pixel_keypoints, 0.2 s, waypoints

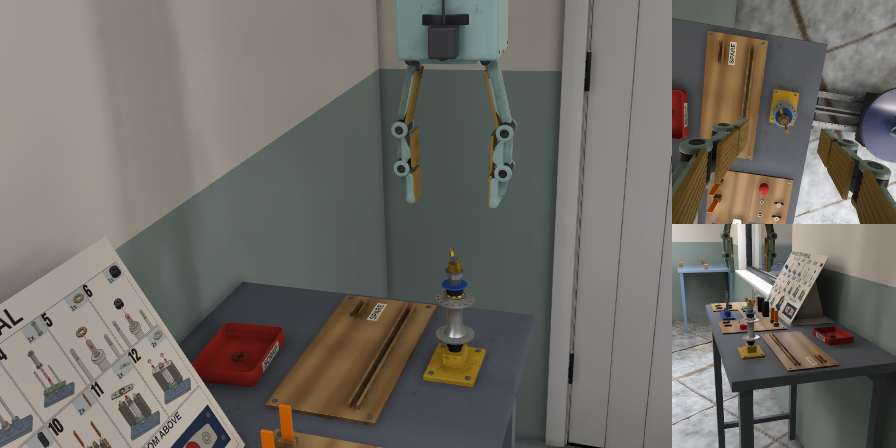R 148 -49 1025, 6 93 37, 94 7 -33, 90. Camera 612, -6 -93 -37

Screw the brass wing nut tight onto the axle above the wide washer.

done
